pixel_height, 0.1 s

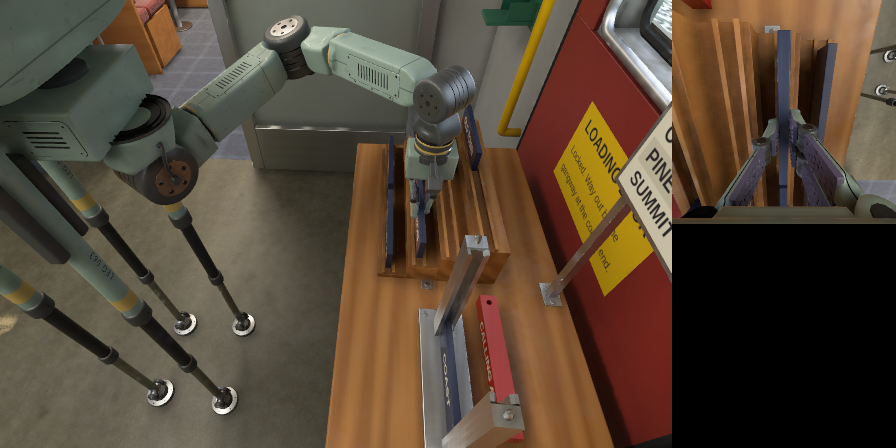R 150 550 504, 0 100 0, -99 0 10, 11. Base. Camera 652, -3 77 64, 100 4 0

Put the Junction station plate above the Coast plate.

R422197136500500500489 B500500500
